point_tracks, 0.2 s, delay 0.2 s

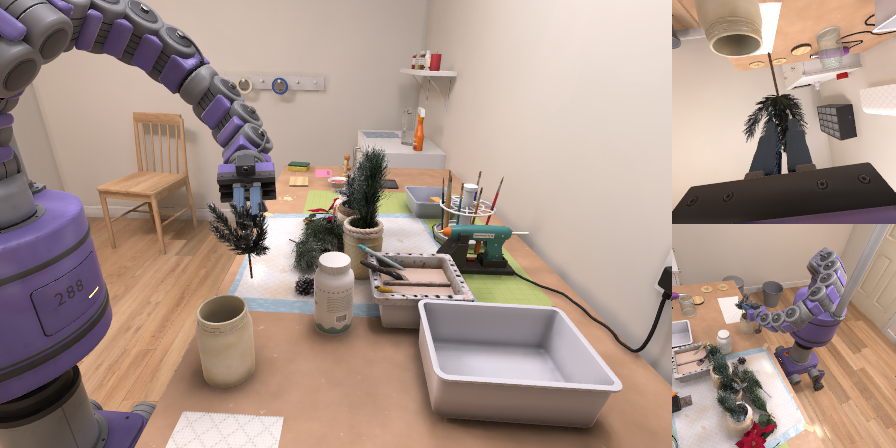R -137 -10 561, 18 65 -74, 98 -7 18, 13. Base. Camera 473, 2 -91 -41
0: (246.8, 174.3, 0.650)
1: (235.8, 217.2, 0.558)
2: (257.7, 215.7, 0.564)
base: (0.000, 0.000, 0.000)

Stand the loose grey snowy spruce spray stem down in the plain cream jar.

0: (239.2, 179.0, 0.640)
1: (227.7, 223.6, 0.548)
2: (248.4, 222.1, 0.554)
